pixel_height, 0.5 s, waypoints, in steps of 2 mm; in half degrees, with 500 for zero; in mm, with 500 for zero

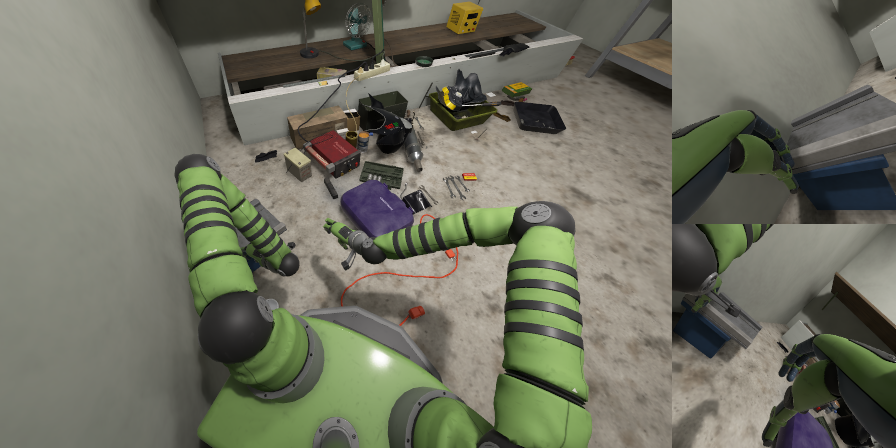R 9 813 496, -8 92 38, -67 -33 67, 70, tips 15 -2 145, 23 83 144, 6 83 144. L -329 916 467, -40 89 20, 80 45 -39, 14, tips 15 -27 147, 23 -56 144, 6 -56 143. Camera 1129, 0 82 57, 100 0 0

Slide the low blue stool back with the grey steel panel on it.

R369243161500500500501t500500499i500500500m500500500 L259271052508499517499t500500500m500500500
